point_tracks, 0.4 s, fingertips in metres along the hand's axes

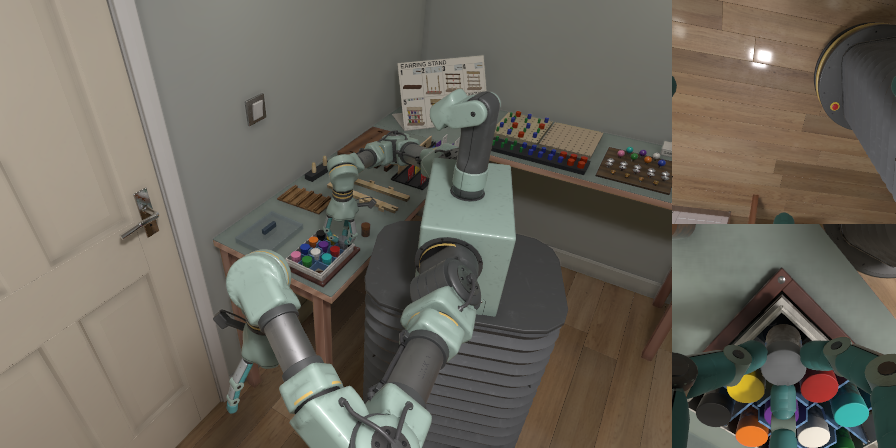R 20 42 1458, 1 81 59, -34 56 -76, 25, tips 0 -21 145, 18 10 145, -17 9 146. L -103 269 816, 2 80 60, -10 -60 80, 142, tips 0 82 147, 71 -41 147, -71 -41 147. Base. Camera 966, -2 -80 -60
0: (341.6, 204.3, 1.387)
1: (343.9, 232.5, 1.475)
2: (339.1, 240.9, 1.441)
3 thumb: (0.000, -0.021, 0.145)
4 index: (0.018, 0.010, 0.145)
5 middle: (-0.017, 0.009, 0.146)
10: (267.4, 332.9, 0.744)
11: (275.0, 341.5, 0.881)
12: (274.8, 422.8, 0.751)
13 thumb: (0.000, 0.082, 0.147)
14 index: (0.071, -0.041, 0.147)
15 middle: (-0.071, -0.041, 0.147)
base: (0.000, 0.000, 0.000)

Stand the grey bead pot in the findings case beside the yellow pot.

0: (341.8, 208.3, 1.395)
1: (343.2, 237.5, 1.477)
2: (340.0, 243.1, 1.455)
3 thumb: (0.000, -0.015, 0.143)
4 index: (0.011, 0.005, 0.142)
5 middle: (-0.009, 0.005, 0.142)
10: (267.4, 333.0, 0.744)
11: (275.0, 341.6, 0.881)
12: (274.8, 422.9, 0.751)
